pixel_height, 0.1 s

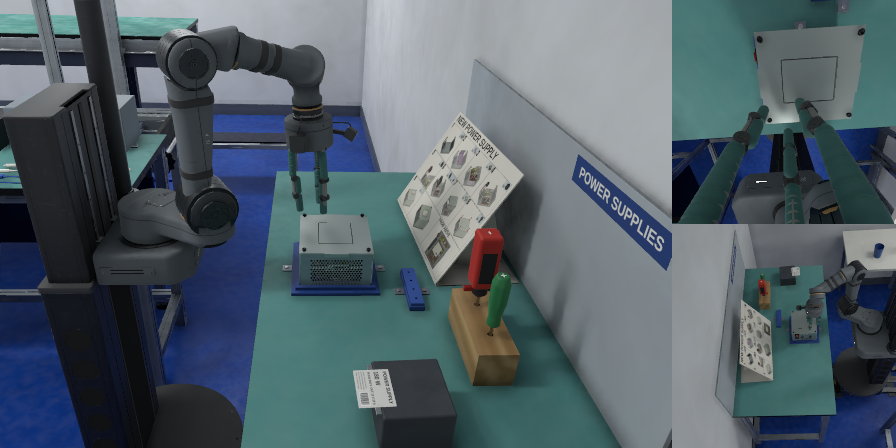R -34 545 1084, 7 100 -2, 66 -6 -75, 49. Base. Camera 688, 1 48 88, 100 -3 0

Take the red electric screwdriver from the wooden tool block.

R331203161497477494531 B500500500
